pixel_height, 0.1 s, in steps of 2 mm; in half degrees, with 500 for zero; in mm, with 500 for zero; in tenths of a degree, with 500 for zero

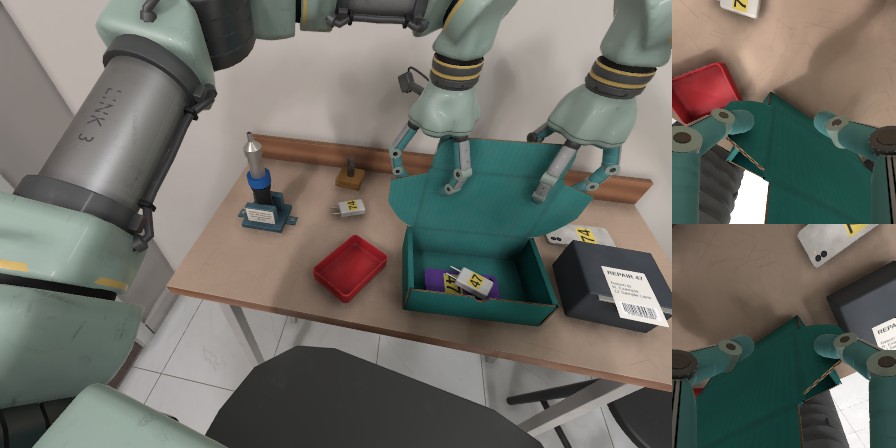R 331 317 385, -1 100 0, 28 1 -96, 59, tips 0 -37 146, 33 19 146, -33 19 146. L 149 318 411, 1 100 0, 53 -1 85, 59, tips 0 38 147, 33 -19 147, -33 -19 146. Base. Camera 1309, 0 73 69, 100 0 0

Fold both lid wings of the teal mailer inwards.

R551183496502521501499t500499500i499500500m500500500 L425173496502479498501t500500500i500500500m500500500 B500500500
